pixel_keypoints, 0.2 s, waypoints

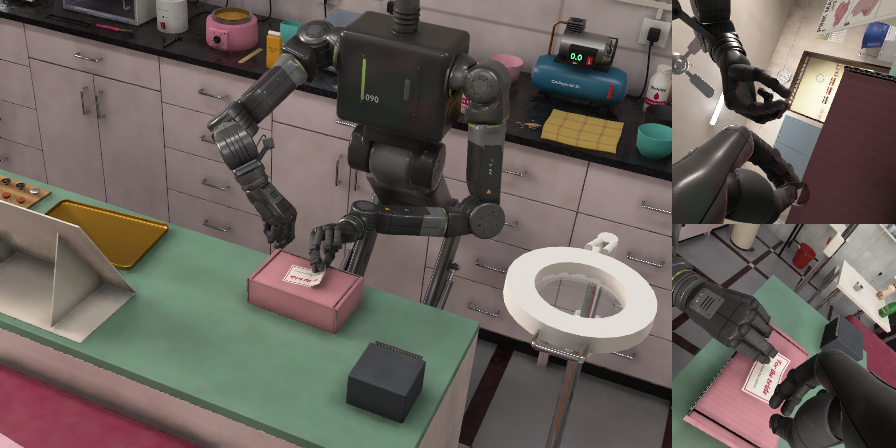R -131 34 1874, -14 80 58, 88 37 -29, 3, tips 15 38 124, 24 55 125, 6 56 125, -10 40 66, -22 39 59. L -34 97 1908, -13 82 -55, 57 52 63, 0, tips 16 -43 123, 23 -53 126, 7 -54 125, -10 -43 56, -22 -42 51. Camera 2005, 5 -84 -54

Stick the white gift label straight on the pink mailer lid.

R445454500435520500442524501t500500501i500500500m500500500r500500499l500500499 L494497499486567499481561500t503487494i499507498m499504498r500500500l501501501
